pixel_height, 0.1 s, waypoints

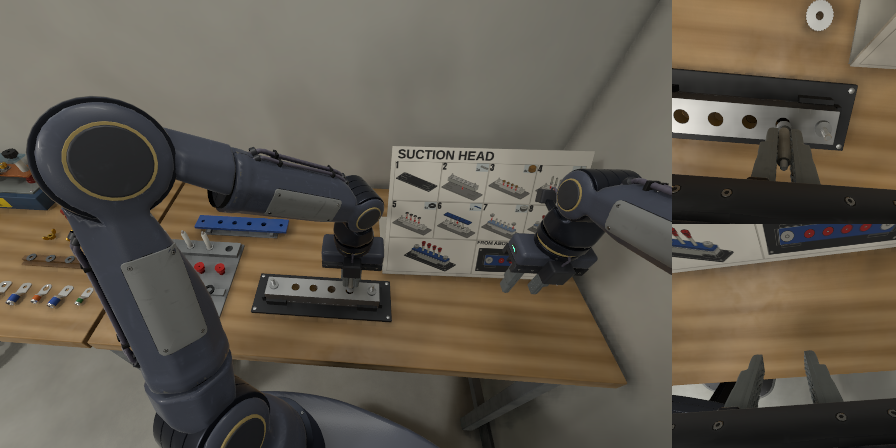R 337 491 292, 0 100 0, 100 0 -6, 40. L 31 555 343, 0 100 0, 100 0 -7, 11. Base. Camera 632, 0 74 67, 100 0 0

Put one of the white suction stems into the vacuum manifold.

R519285141500501500500 L349282067500500500489 B501499500
